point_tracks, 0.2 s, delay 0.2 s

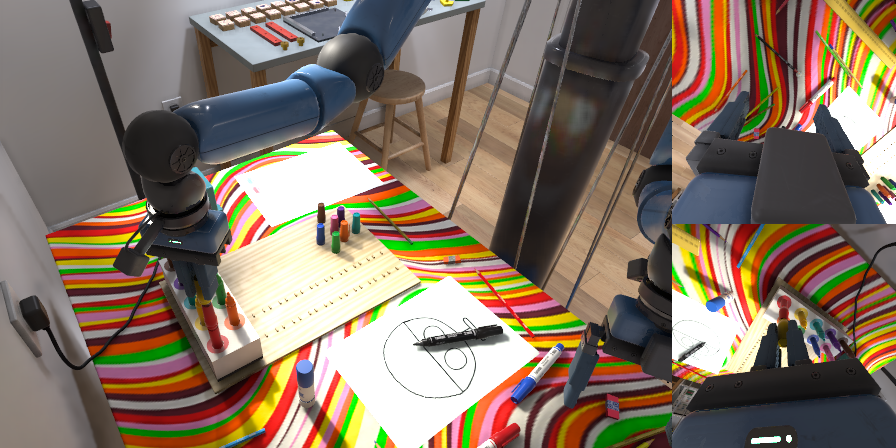R -183 84 663, 0 74 67, -98 -14 16, 14. L 312 203 531, -15 91 40, -91 -29 31, 94. Base. Camera 711, 0 -74 -67
0: (181.5, 218.7, 0.582)
1: (212.2, 286.7, 0.660)
2: (188.6, 282.7, 0.665)
10: (668.3, 318.6, 0.483)
11: (566.6, 389.2, 0.548)
12: (680.7, 431.6, 0.513)
base: (0.000, 0.000, 0.000)

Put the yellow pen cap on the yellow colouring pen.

0: (183.4, 226.5, 0.590)
1: (216.4, 292.3, 0.667)
2: (197.7, 289.9, 0.673)
10: (668.2, 319.0, 0.484)
11: (566.7, 389.5, 0.549)
12: (680.6, 431.8, 0.514)
